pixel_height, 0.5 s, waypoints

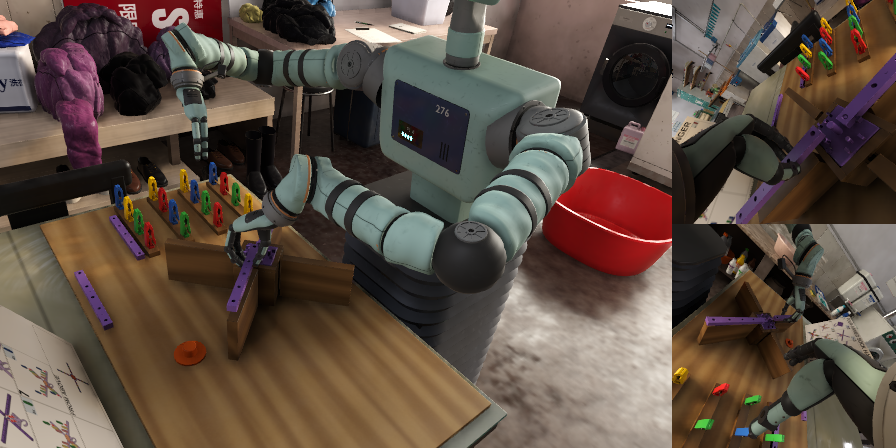R -243 476 972, 0 100 0, 31 0 -95, 81, tips 13 -10 103, 18 89 104, 3 90 105. L -103 564 710, -1 100 -8, 99 0 -12, 12, tips 13 -27 104, 18 -51 105, 3 -51 106. Base. Camera 703, 5 55 83, 100 -9 0

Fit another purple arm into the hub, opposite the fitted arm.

Rt500500500i500500500 L250259134494503500488t501489497i499506498m500505498 B500500500
